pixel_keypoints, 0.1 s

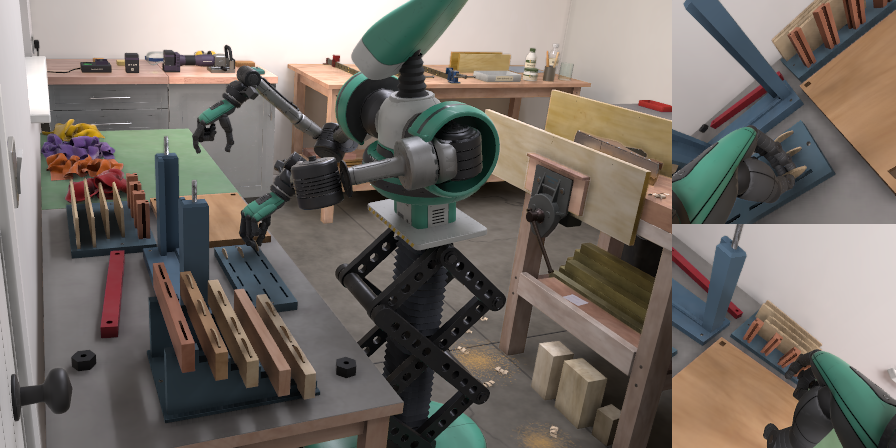R -340 -207 1905, -5 93 35, -92 9 -37, 44, tips 15 7 121, 15 88 122, 6 43 74, -10 41 66, -21 39 59. L -204 44 1748, -6 93 37, 92 -9 38, 0, tips 15 -39 125, 24 -53 125, 7 -54 125, -10 -40 65, -21 -39 59. Base. Camera 737, 6 -93 -36

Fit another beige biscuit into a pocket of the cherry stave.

R377323500387386499368388501t500500500i500500500m500500500r500500500l500500499 L419458477423526477415527477t505468484i496515493m498513492r500500498l501500498 B500500500
